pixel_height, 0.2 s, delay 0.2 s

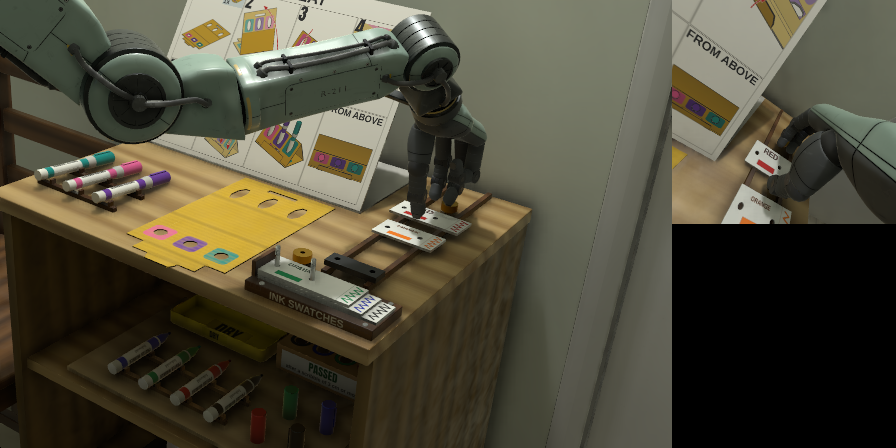R 177 496 1154, 0 100 0, 56 0 83, 50, tips 20 22 149, 31 90 150, 8 91 150, -14 49 80. Camera 537, 4 43 90, 100 -9 0

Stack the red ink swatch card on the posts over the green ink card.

R429210020500500499501t500499500i500500500m500500500r500500499
